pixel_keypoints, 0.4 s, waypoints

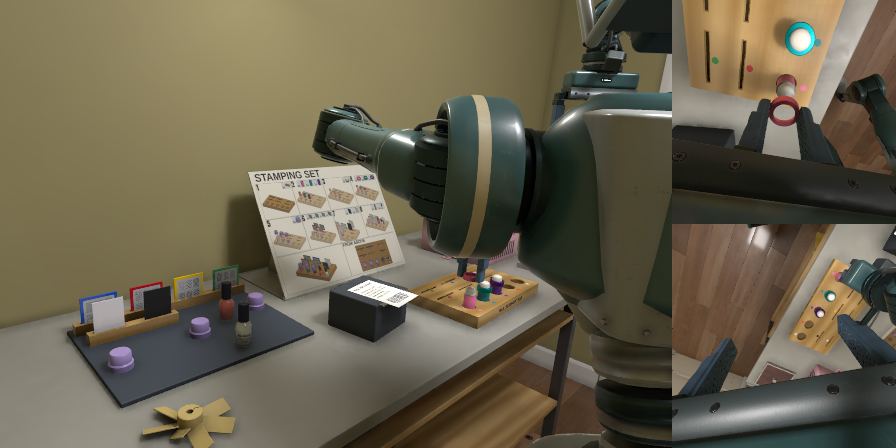R 462 -150 844, -5 97 24, -99 -7 8, 110. L 276 101 942, -6 97 25, 71 21 -68, 30. Base. Camera 414, 5 -97 -24

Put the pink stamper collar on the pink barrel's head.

R762274499 L641498511643585514625578506
